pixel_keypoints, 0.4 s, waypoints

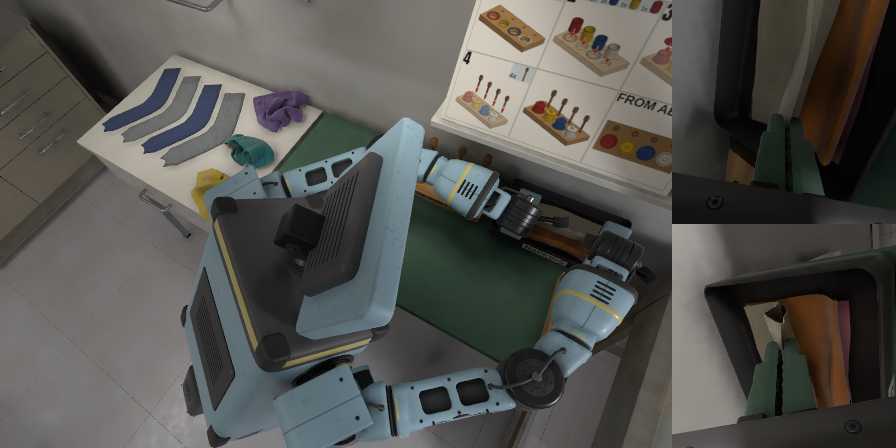R 634 48 971, 45 -4 89, -36 91 22, 2. L 480 -29 1039, 45 -6 89, -36 90 24, 2. Base. Camera 1813, -15 -50 -85

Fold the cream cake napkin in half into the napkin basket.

R763545516756539518752547515 L679493515678500514681493517
